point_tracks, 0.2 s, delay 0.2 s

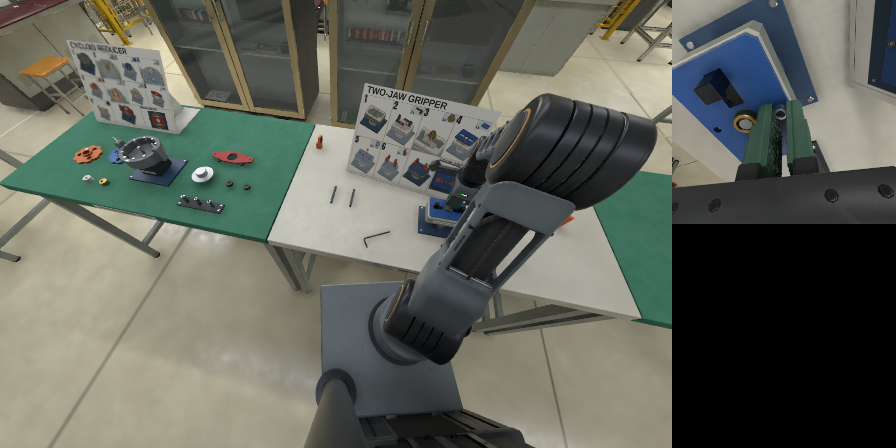R 367 -72 698, 1 50 87, 42 -79 45, 9. Base. Camera 661, 0 -51 -86
0: (472.8, 173.2, 0.594)
1: (451.8, 203.3, 0.691)
2: (453.5, 196.5, 0.704)
base: (0.000, 0.000, 0.000)

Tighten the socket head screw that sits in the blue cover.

0: (472.9, 173.3, 0.594)
1: (451.4, 205.2, 0.688)
2: (454.0, 194.8, 0.708)
